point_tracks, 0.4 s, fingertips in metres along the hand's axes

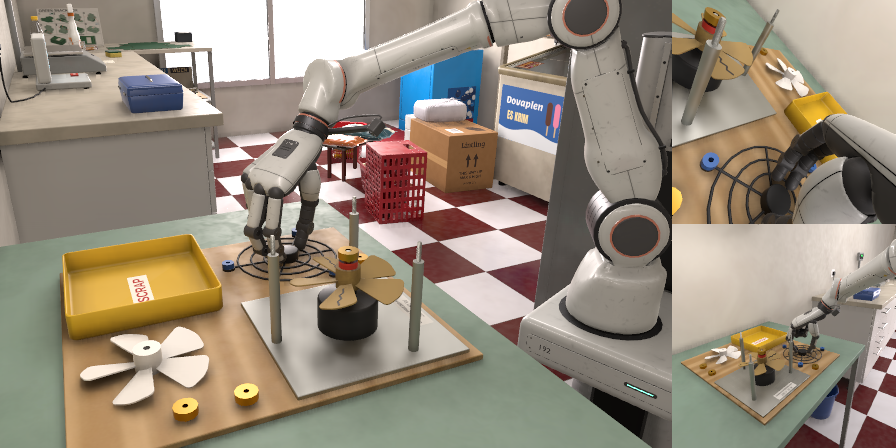R -83 36 1026, -3 92 38, -64 28 -72, 41, tips 21 36 177, 34 98 178, 9 98 178, -14 57 91, -30 55 82. Base. Camera 1272, 0 -93 -37
0: (286.5, 177.8, 0.981)
1: (298.8, 238.6, 1.048)
2: (274.3, 249.2, 1.005)
3 thumb: (0.021, 0.036, 0.177)
4 index: (0.034, 0.098, 0.178)
5 middle: (0.009, 0.098, 0.178)
6 ring: (-0.014, 0.057, 0.091)
7 little: (-0.030, 0.055, 0.082)
base: (0.000, 0.000, 0.000)

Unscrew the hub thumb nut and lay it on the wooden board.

0: (286.3, 165.4, 0.972)
1: (298.2, 227.8, 1.038)
2: (274.6, 237.6, 0.996)
3 thumb: (0.021, 0.040, 0.177)
4 index: (0.034, 0.094, 0.178)
5 middle: (0.009, 0.094, 0.178)
6 ring: (-0.014, 0.057, 0.093)
7 little: (-0.030, 0.055, 0.085)
